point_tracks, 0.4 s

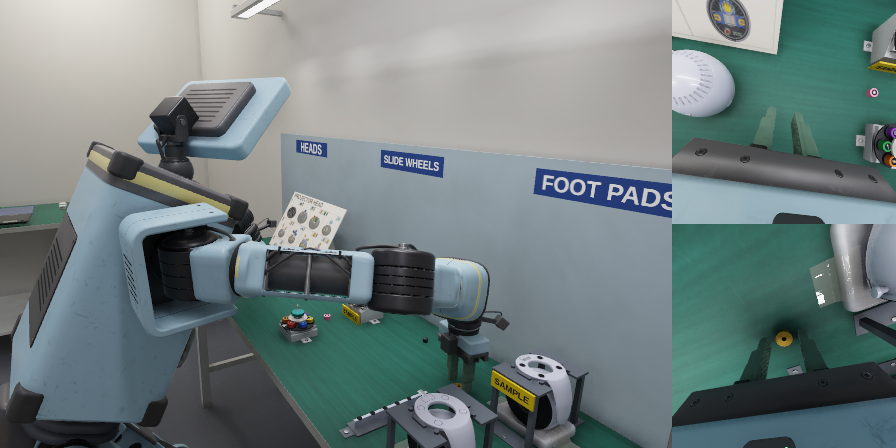R 268 340 936, 0 97 22, 35 21 -91, 39. L -199 154 1374, 44 79 42, 43 22 -88, 23. Base. Camera 578, 1 -97 -24
0: (462.4, 328.9, 0.910)
1: (450.3, 372.5, 0.963)
2: (467.1, 387.3, 0.909)
10: (252.8, 242.1, 1.324)
11: (274.5, 273.4, 1.355)
12: (270.5, 269.1, 1.393)
base: (0.000, 0.000, 0.000)

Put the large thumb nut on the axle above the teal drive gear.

0: (462.0, 332.8, 0.912)
1: (450.0, 376.1, 0.966)
2: (466.8, 391.1, 0.912)
10: (252.7, 242.0, 1.324)
11: (274.5, 273.3, 1.355)
12: (270.4, 269.0, 1.393)
